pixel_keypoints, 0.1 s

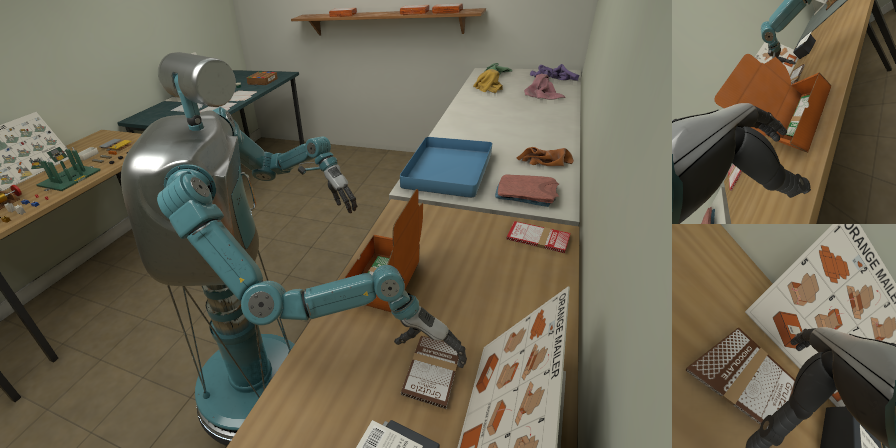R 224 311 1039, 3 85 52, 91 19 -37, 96, tips 15 -30 112, 21 123 113, 4 124 114. L 30 -64 1486, 29 84 46, -46 -30 84, 74, tips 15 -2 125, 21 -91 125, 4 -91 125. Base. Camera 1686, -9 -83 -55

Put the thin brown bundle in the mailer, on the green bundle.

R595635501t500499499i500500500m500500500 L498424501501465504515477498t501500500i500500500m500500500 B497496506
